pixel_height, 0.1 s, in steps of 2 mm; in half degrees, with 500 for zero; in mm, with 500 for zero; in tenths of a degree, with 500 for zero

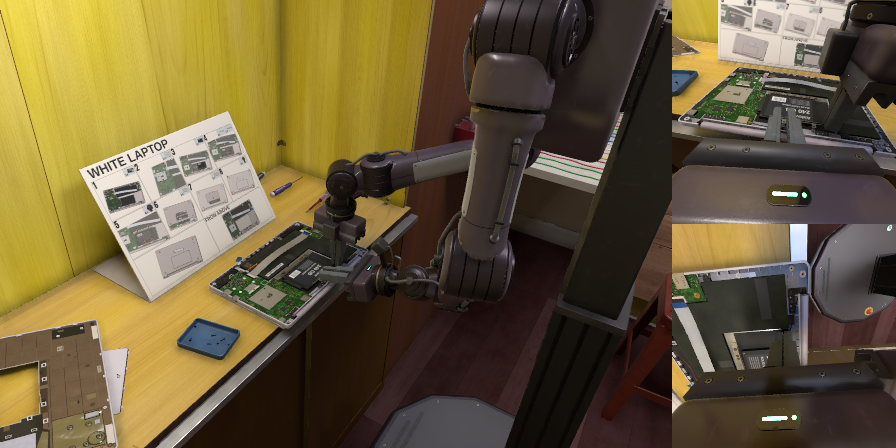R 38 714 974, 0 100 -1, 84 0 -54, 1. L 15 700 899, -86 26 44, 45 0 89, 7. Base. Camera 1501, 3 54 84, 100 -5 0

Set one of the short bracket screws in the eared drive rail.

R336258393500500500499 L327271403500500500501 B500500500
